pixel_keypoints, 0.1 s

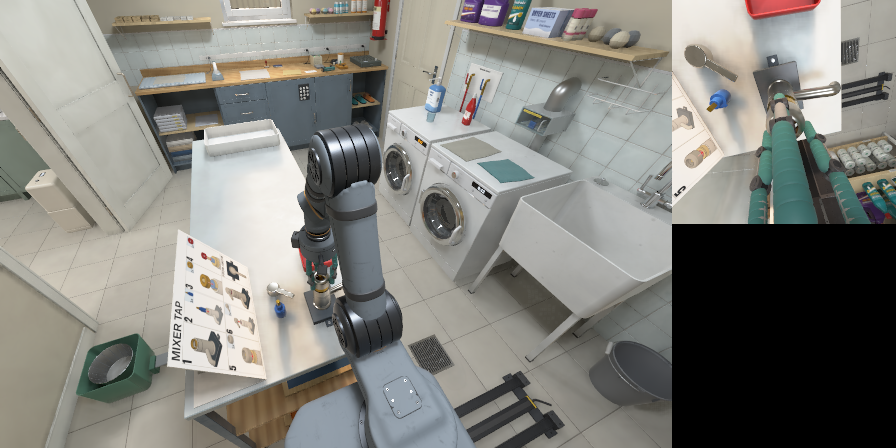R -47 167 810, -1 73 69, 64 -53 56, 54. Base. Camera 1697, 0 -73 -69

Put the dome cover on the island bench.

R483531475476580480491560475 B500500500
